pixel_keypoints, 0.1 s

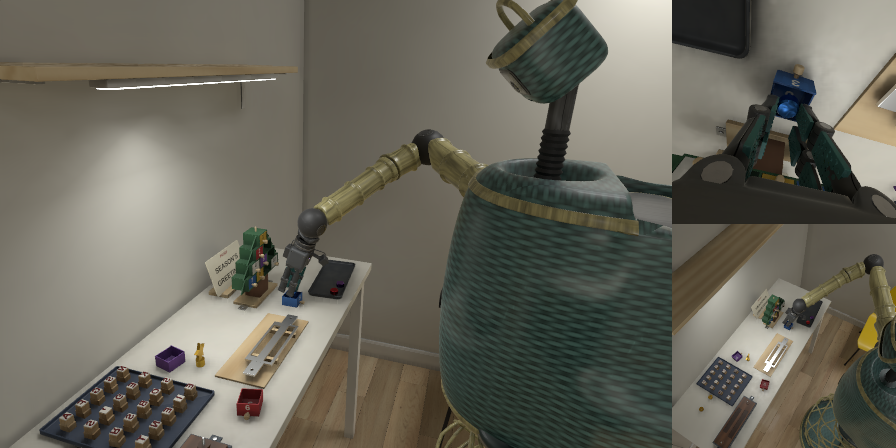R -146 193 1399, -33 85 41, -29 32 -90, 25. Base. Camera 722, 3 -94 -34

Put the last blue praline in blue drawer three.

R464544499457583510448600488 B500500500
